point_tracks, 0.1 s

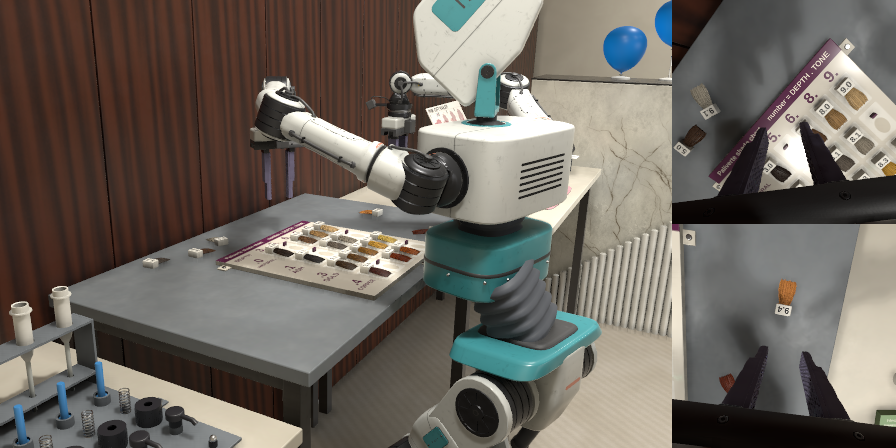R 175 -143 1867, -1 96 29, 51 -24 83, 43. L -144 -77 1640, -1 96 29, 94 -10 34, 43. Base. Camera 524, 1 -96 -29
0: (397.4, 131.5, 1.833)
1: (391.0, 175.2, 1.841)
2: (400.5, 171.2, 1.894)
10: (276.8, 145.3, 1.605)
11: (289.8, 191.4, 1.651)
12: (265.6, 193.5, 1.630)
base: (0.000, 0.000, 0.000)

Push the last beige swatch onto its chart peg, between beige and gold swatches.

0: (396.9, 132.1, 1.834)
1: (390.4, 175.8, 1.842)
2: (399.9, 171.9, 1.895)
10: (275.4, 146.2, 1.605)
11: (288.5, 192.3, 1.652)
12: (264.3, 194.4, 1.630)
